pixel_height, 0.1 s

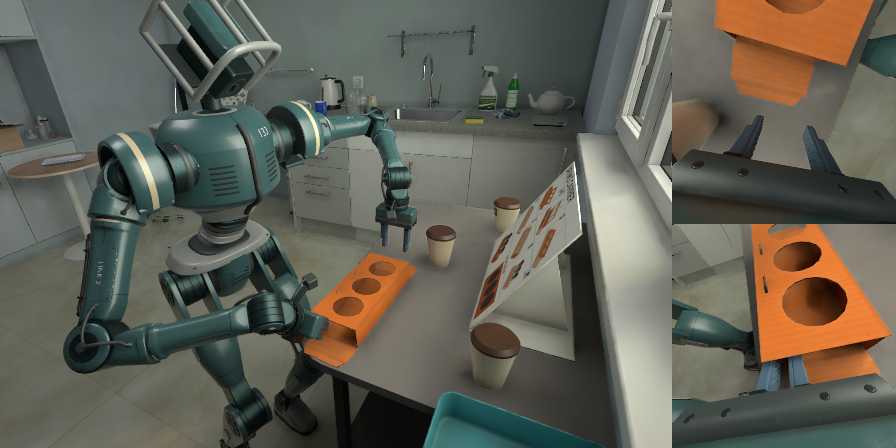R -68 572 661, 40 67 62, 84 0 -54, 12. L 146 546 964, -2 100 1, -86 -2 52, 56. Base. Camera 589, -2 44 90, 100 5 0

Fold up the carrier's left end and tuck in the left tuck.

R319323017500500500496 L394243043 B500500500
